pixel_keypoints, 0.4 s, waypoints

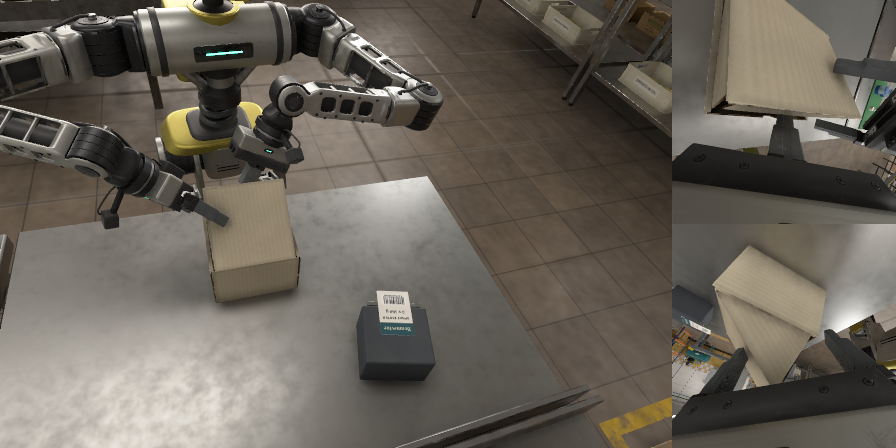R -246 -22 788, 53 41 75, -73 -22 64, 108. L -185 -62 835, -48 80 34, -77 -20 -61, 0. Base. Camera 745, 12 -66 -75

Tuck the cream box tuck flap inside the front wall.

R313436520387492517350470519 L432374507 B500500500
